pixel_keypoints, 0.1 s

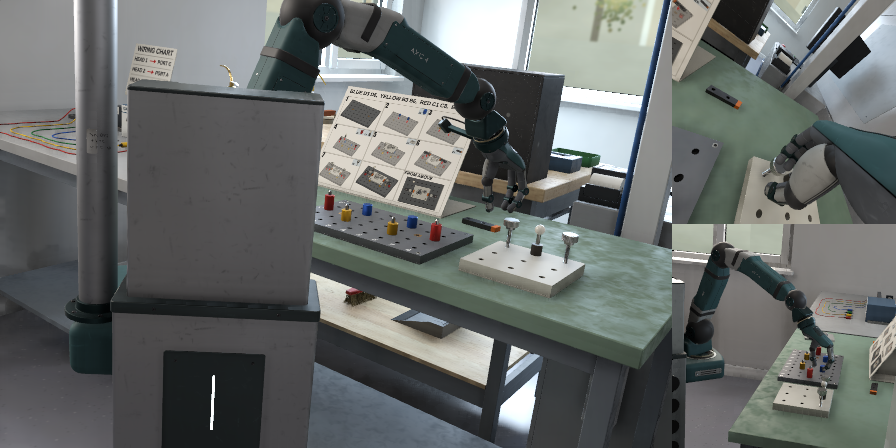R 323 -38 1351, -10 96 28, 88 -5 47, 28, tips 15 26 124, 21 69 125, 4 70 125. Base. Camera 1272, 9 -96 -28

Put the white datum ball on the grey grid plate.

R697387488676477489697475489t500498500i500500500m500500500 B500500500
